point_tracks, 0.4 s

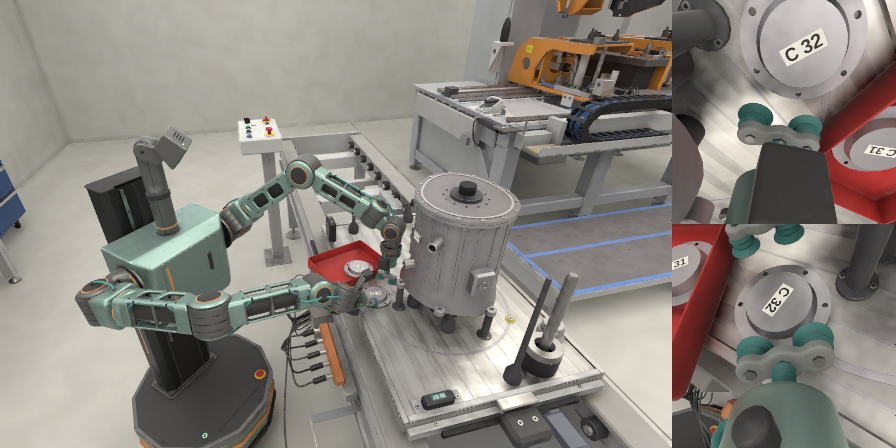R 97 238 1160, 46 22 86, 81 30 -50, 40. L 169 187 1241, -6 90 43, -81 -30 51, 40. Camera 830, -1 -86 -51
0: (349.9, 297.2, 1.056)
1: (358.0, 295.0, 1.175)
2: (374.3, 302.8, 1.145)
10: (389.7, 247.5, 1.190)
11: (377.6, 275.5, 1.257)
12: (393.3, 282.2, 1.226)

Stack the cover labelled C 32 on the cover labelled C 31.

0: (352.6, 297.1, 1.072)
1: (360.4, 295.0, 1.191)
2: (376.5, 302.7, 1.161)
10: (388.6, 256.3, 1.208)
11: (376.9, 283.5, 1.275)
12: (392.4, 290.2, 1.244)
